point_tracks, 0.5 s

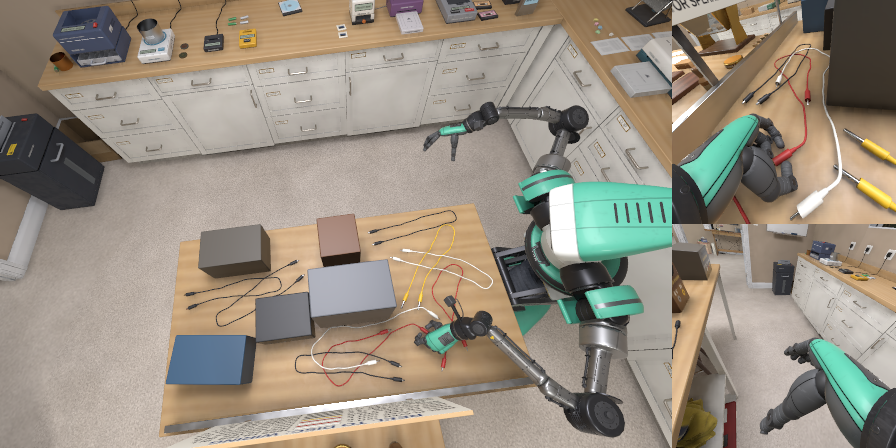R 420 -288 1222, -19 76 63, -88 -41 23, 96, tips 15 -12 123, 21 106 124, 4 106 125, -13 107 122, -28 104 102. L 300 371 1042, -19 13 97, 73 -64 23, 12, tips 18 -28 106, 19 -64 107, 7 -44 65, -10 -42 57, -22 -41 51. Base. Camera 1110, -5 -42 -90
0: (451.0, 123.8, 1.147)
1: (452.2, 157.3, 1.208)
2: (424.7, 147.2, 1.235)
3: (0.015, -0.012, 0.123)
4: (0.021, 0.106, 0.124)
5: (0.004, 0.106, 0.125)
6: (-0.013, 0.107, 0.122)
7: (-0.028, 0.104, 0.102)
10: (440.0, 338.3, 0.925)
11: (424.6, 326.7, 1.045)
12: (418.5, 333.3, 1.038)
13: (0.018, -0.028, 0.106)
14: (0.019, -0.064, 0.107)
15: (0.007, -0.044, 0.065)
16: (-0.010, -0.042, 0.057)
17: (-0.022, -0.041, 0.051)
base: (0.000, 0.000, 0.000)

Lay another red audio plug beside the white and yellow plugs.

0: (450.9, 123.8, 1.147)
1: (452.1, 157.4, 1.208)
2: (424.7, 147.3, 1.235)
10: (439.8, 338.4, 0.926)
11: (424.3, 326.9, 1.046)
12: (418.5, 333.2, 1.039)
13: (0.017, -0.032, 0.104)
14: (0.018, -0.062, 0.105)
15: (0.007, -0.043, 0.072)
16: (-0.010, -0.041, 0.064)
17: (-0.021, -0.040, 0.058)
